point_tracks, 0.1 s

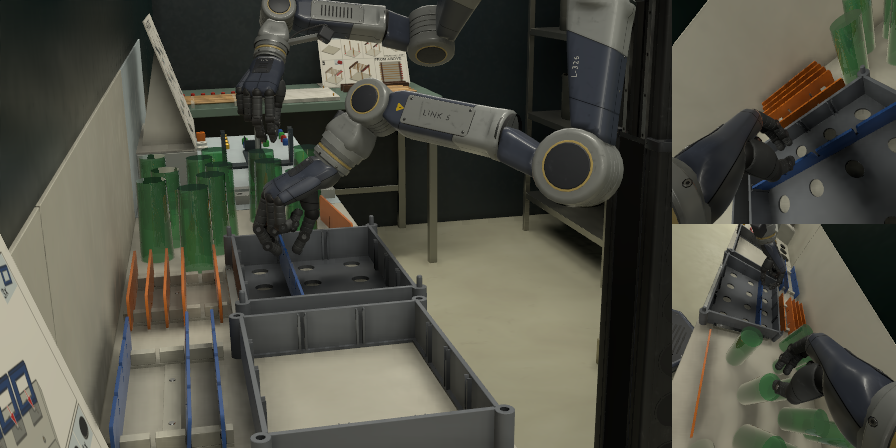R -119 -165 1626, 3 96 27, -27 27 -93, 14, tips 15 32 125, 24 61 125, 6 61 125, -10 40 66, -21 39 60. L -71 31 1296, -5 96 28, 99 1 17, 15, tips 15 -32 124, 23 -62 125, 6 -62 125, -10 -40 66, -21 -39 59. Base. Camera 475, -3 -96 -27
0: (266.4, 65.7, 1.593)
1: (273.0, 130.6, 1.642)
2: (266.8, 133.9, 1.610)
3: (0.015, 0.032, 0.125)
4: (0.024, 0.061, 0.125)
5: (0.006, 0.061, 0.125)
6: (-0.010, 0.040, 0.066)
7: (-0.021, 0.039, 0.060)
10: (289.4, 163.5, 1.262)
11: (298.0, 244.3, 1.299)
12: (274.3, 244.3, 1.293)
13: (0.015, -0.032, 0.124)
14: (0.023, -0.062, 0.125)
15: (0.006, -0.062, 0.125)
16: (-0.010, -0.040, 0.066)
17: (-0.021, -0.039, 0.059)
base: (0.000, 0.000, 0.000)

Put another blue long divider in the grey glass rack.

0: (266.3, 65.8, 1.593)
1: (273.0, 130.7, 1.642)
2: (266.7, 134.0, 1.610)
5: (0.006, 0.062, 0.125)
6: (-0.010, 0.040, 0.065)
10: (277.2, 159.7, 1.225)
11: (286.3, 243.3, 1.260)
12: (261.7, 243.1, 1.254)
17: (-0.020, -0.039, 0.059)
